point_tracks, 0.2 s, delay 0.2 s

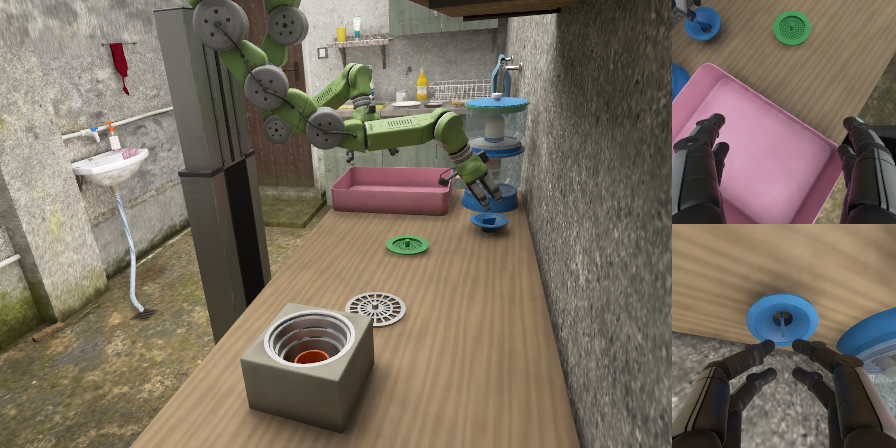R 426 -67 1219, 59 74 33, -5 -38 92, 18, tips 18 -17 146, 18 17 146, -18 17 146, -18 -17 146. L 115 -222 1396, 19 98 -3, -96 18 -21, 126, tips 18 74 147, 18 -74 147, -18 -74 147, -18 74 147. Base. Camera 529, -7 -92 -38
0: (467.8, 165.1, 1.179)
1: (491.4, 201.3, 1.202)
2: (486.3, 196.7, 1.237)
3: (0.018, -0.017, 0.146)
4: (0.018, 0.017, 0.146)
5: (-0.018, 0.017, 0.146)
6: (-0.018, -0.017, 0.146)
10: (363.9, 116.2, 1.399)
11: (349.2, 156.5, 1.381)
12: (392.7, 149.7, 1.411)
13: (0.018, 0.074, 0.147)
14: (0.018, -0.074, 0.147)
15: (-0.018, -0.074, 0.147)
16: (-0.018, 0.074, 0.147)
base: (0.000, 0.000, 0.000)

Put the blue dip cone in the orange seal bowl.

0: (468.9, 167.1, 1.181)
1: (492.5, 203.2, 1.203)
2: (487.4, 198.6, 1.238)
10: (363.8, 116.2, 1.399)
11: (349.1, 156.5, 1.381)
12: (392.7, 149.6, 1.411)
